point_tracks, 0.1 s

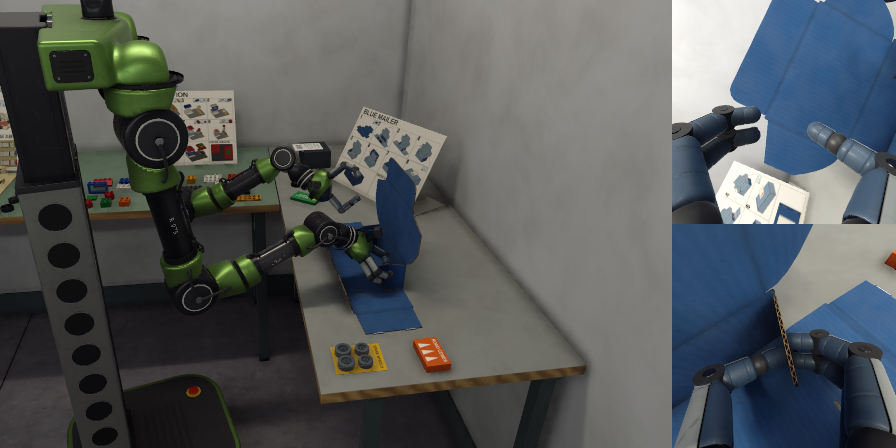R 146 138 1430, 71 70 9, -32 44 -84, 0, tips 0 -3 126, 12 10 130, -12 12 131. L 70 -102 1516, 98 6 -21, -4 99 11, 44, tips 0 31 130, 12 -30 131, -12 -30 130. Base. Camera 1613, 4 -89 -46
0: (357.9, 243.6, 1.420)
1: (390.9, 272.9, 1.439)
2: (389.1, 276.8, 1.422)
3: (0.000, -0.003, 0.126)
4: (0.012, 0.010, 0.130)
5: (-0.012, 0.012, 0.131)
10: (318.5, 184.8, 1.540)
11: (359.5, 198.1, 1.519)
12: (360.4, 175.2, 1.512)
13: (0.000, 0.031, 0.130)
14: (0.012, -0.030, 0.131)
15: (-0.012, -0.030, 0.130)
base: (0.000, 0.000, 0.000)

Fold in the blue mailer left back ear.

0: (357.2, 244.9, 1.422)
1: (390.3, 274.1, 1.440)
2: (388.5, 278.0, 1.424)
3: (0.000, 0.008, 0.118)
4: (0.012, -0.001, 0.123)
5: (-0.012, -0.001, 0.124)
10: (311.3, 181.8, 1.540)
11: (353.4, 192.6, 1.530)
12: (353.2, 171.0, 1.545)
15: (-0.012, -0.030, 0.131)
